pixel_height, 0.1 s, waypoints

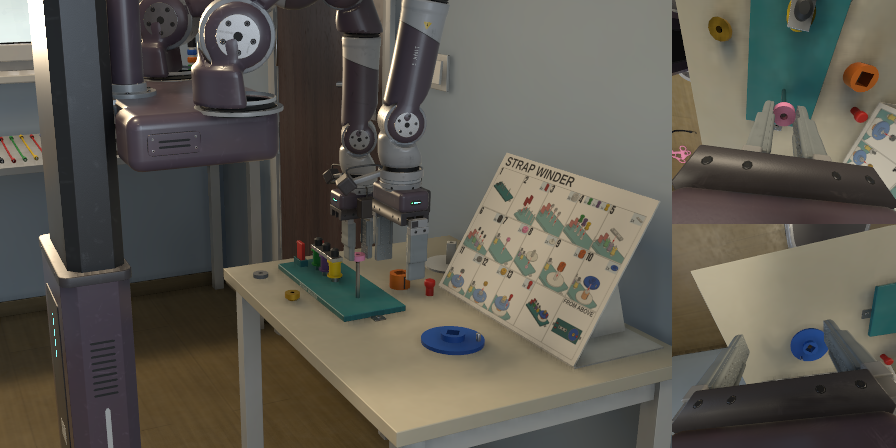R 98 459 1354, 0 100 0, -42 0 91, 94. L 40 537 1641, 0 100 0, 91 0 42, 26. Base. Camera 629, 0 28 96, 100 0 0

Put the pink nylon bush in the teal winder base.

R398260171500500500500 L357252090500501501490 B500500500
